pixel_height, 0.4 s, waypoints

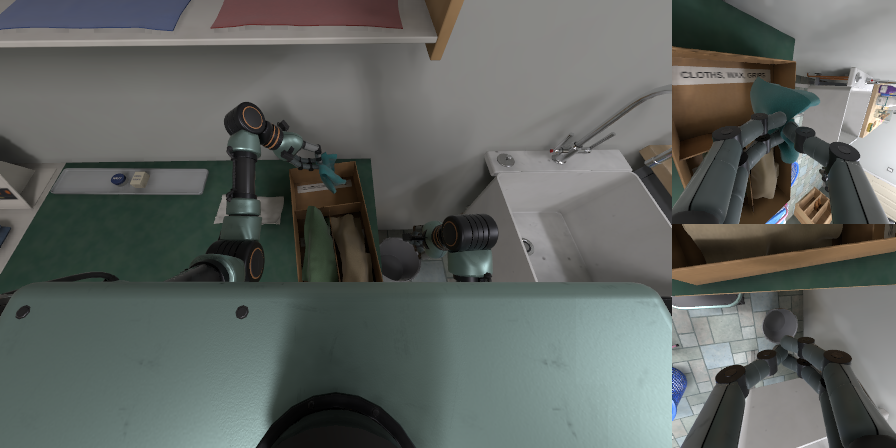R 233 613 213, -5 97 25, 0 -25 97, 0, tips 0 -4 145, 12 5 146, -12 4 146. L -59 551 454, 64 76 14, 75 -65 7, 0, tips 0 7 143, 12 -6 144, -12 -5 147. Base. Head 0 66. Camera 770, 0 91 41, 100 0 0

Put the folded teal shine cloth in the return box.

R416242157500500500501t500502500i500499500m500499499 L334171159501499485500t500481489i500513493m500520489 B500500500
